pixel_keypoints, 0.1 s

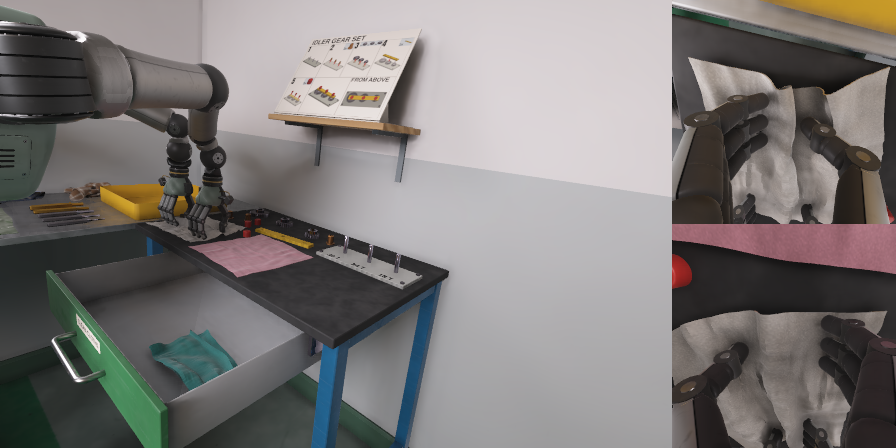R -400 21 1109, -11 96 24, -52 15 -84, 72, tips 0 -45 145, 23 43 146, 0 44 146, -23 43 146. L -539 -17 1186, -12 96 25, 53 -15 83, 31, tips 0 25 145, 23 -23 147, 0 -23 147, -23 -23 147. Base. Camera 1153, 11 -96 -25

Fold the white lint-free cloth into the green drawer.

R376455501385507497364513504t500500500i500501500m500500500r500500500 L343441501349492497338494505t500495499i500503500m500503500r500503500 B500500500
